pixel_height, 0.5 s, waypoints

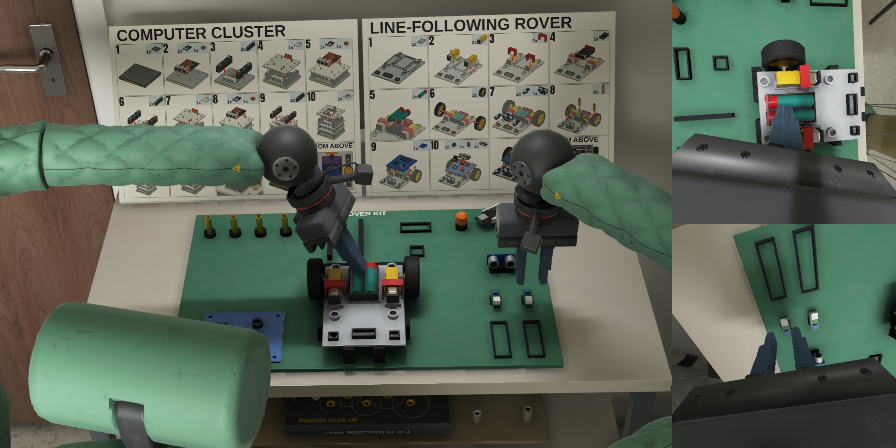R 240 1122 1230, 0 100 0, -100 0 2, 22. L -18 1116 1263, 45 88 -13, -28 0 -96, 0. Camera 1190, -3 64 77, 100 4 0

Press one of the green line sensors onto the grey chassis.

R529283047500500500500 L357264069500499499501
